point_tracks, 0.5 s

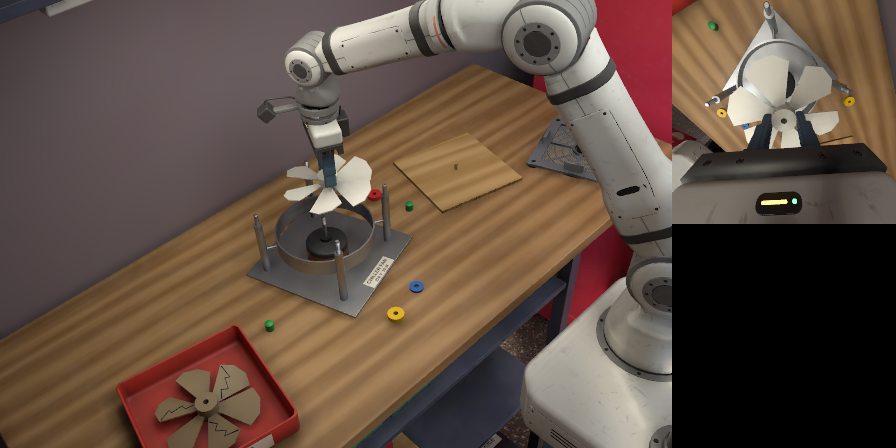R -15 -90 1225, 9 74 67, -25 -63 74, 34. Camera 941, -9 -74 -66
0: (318.8, 114.6, 1.145)
1: (329.9, 180.8, 1.206)
2: (322.7, 163.2, 1.245)

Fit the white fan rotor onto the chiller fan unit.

0: (309.0, 122.3, 1.139)
1: (319.7, 186.7, 1.203)
2: (314.0, 172.2, 1.235)
